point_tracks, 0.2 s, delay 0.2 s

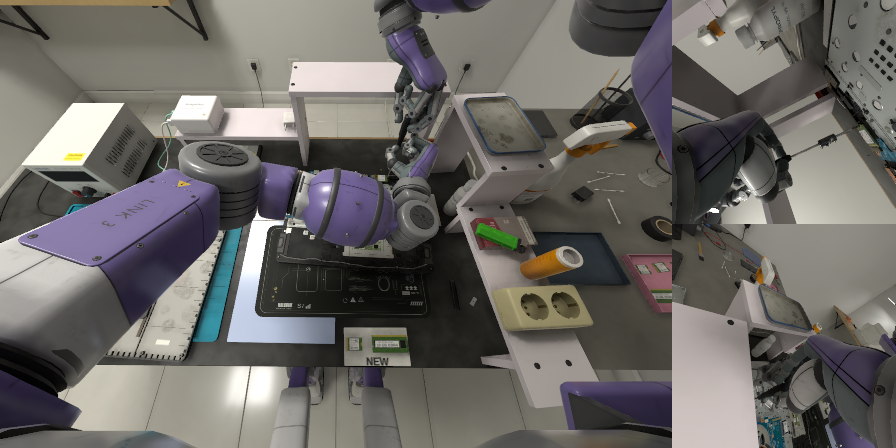R 138 -204 438, -11 55 83, 77 57 -28, 13, tips 14 33 124, 23 58 125, 6 65 126, -10 40 58. L 134 -179 498, -43 -75 51, -89 43 -12, 0, tips 17 -39 106, 19 -55 108, 7 -45 63, -10 -44 55. Base. Head 0 63. Camera 502, 0 -46 -89
0: (434.4, 44.2, 0.339)
1: (398.2, 114.8, 0.443)
2: (412.8, 122.3, 0.434)
3: (0.014, 0.033, 0.124)
4: (0.023, 0.058, 0.125)
5: (0.006, 0.065, 0.126)
6: (-0.010, 0.040, 0.058)
10: (430.2, 177.2, 0.437)
11: (391.5, 144.2, 0.496)
12: (399.2, 140.7, 0.499)
13: (0.017, -0.039, 0.106)
14: (0.019, -0.055, 0.108)
15: (0.007, -0.045, 0.063)
16: (-0.010, -0.044, 0.055)
base: (0.000, 0.000, 0.000)
head: (-0.001, 1.099)

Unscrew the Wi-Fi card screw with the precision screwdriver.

0: (433.9, 44.5, 0.339)
1: (398.0, 115.3, 0.442)
2: (412.1, 122.5, 0.433)
4: (0.023, 0.057, 0.125)
5: (0.006, 0.063, 0.126)
6: (-0.010, 0.041, 0.058)
10: (429.6, 177.5, 0.439)
11: (390.9, 144.6, 0.499)
12: (398.6, 141.1, 0.501)
13: (0.023, -0.064, 0.087)
14: (0.027, -0.025, 0.080)
head: (-0.002, 1.097)
